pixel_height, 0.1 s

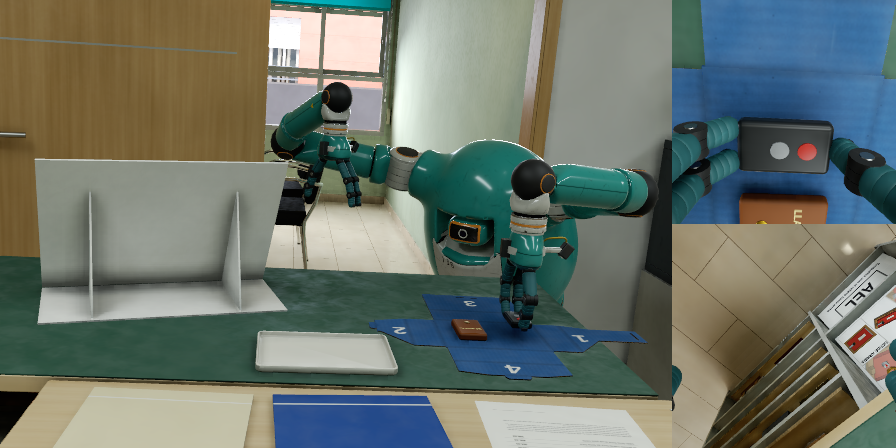R 8 316 1754, 0 100 0, 77 0 -64, 126, tips 0 -75 146, 12 74 147, -12 74 147. L 341 407 1215, 1 100 0, 4 0 -100, 55, tips 0 37 145, 12 -36 147, -12 -35 147. Base. Camera 447, 1 21 98, 100 -6 0

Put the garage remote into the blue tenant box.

R330195131 L511320026499501501486t500489498i500509499m500509499 B500500500
